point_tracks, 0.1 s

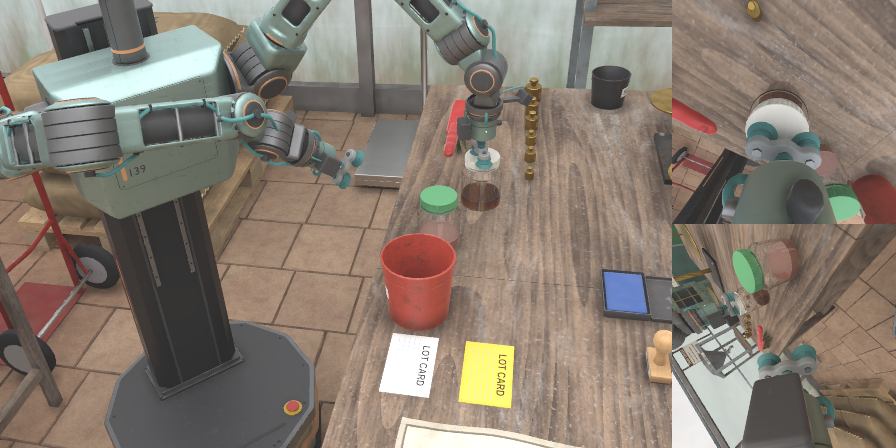R 29 -100 1341, 73 27 62, -51 83 24, 40. L 285 -122 1428, 7 81 59, 8 58 -81, 0. Camera 1711, -8 -81 -58
0: (301.1, 147.2, 1.266)
1: (358.8, 155.2, 1.334)
2: (342.2, 182.6, 1.348)
10: (482.9, 106.5, 1.358)
11: (480.8, 163.9, 1.420)
12: (478.3, 158.7, 1.436)

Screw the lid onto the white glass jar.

0: (301.7, 147.5, 1.266)
1: (359.4, 155.5, 1.334)
2: (342.7, 182.8, 1.348)
10: (482.9, 108.0, 1.361)
11: (480.8, 165.6, 1.422)
12: (478.3, 160.5, 1.438)
